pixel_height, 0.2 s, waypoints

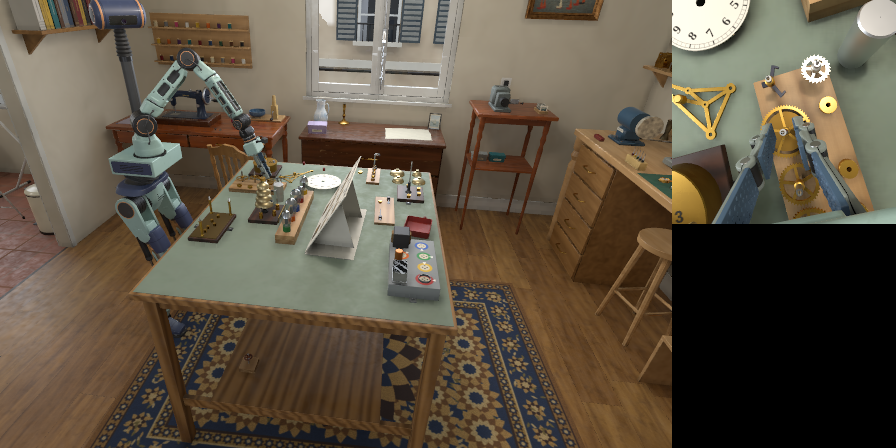R -335 816 1917, 38 92 -6, -16 0 -99, 26. Base. Camera 890, 1 50 87, 100 -2 0

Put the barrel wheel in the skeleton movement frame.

R266173074499500500474 B500500500
